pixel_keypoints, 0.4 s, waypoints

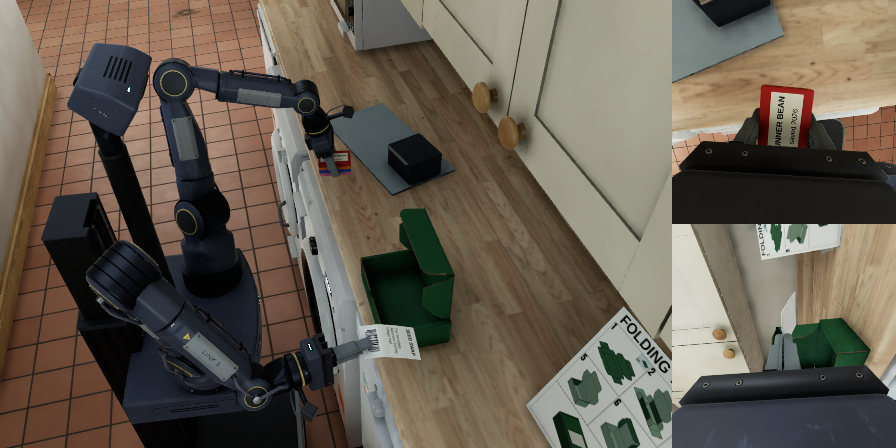R 55 232 1166, 93 -28 23, 4 72 70, 0. L -3 -160 1651, 32 68 66, 2 69 -72, 57. Base. Camera 1164, -5 -72 -69

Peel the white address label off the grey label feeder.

R469711500527676502527683498 L483359500498423502498398498 B503484507
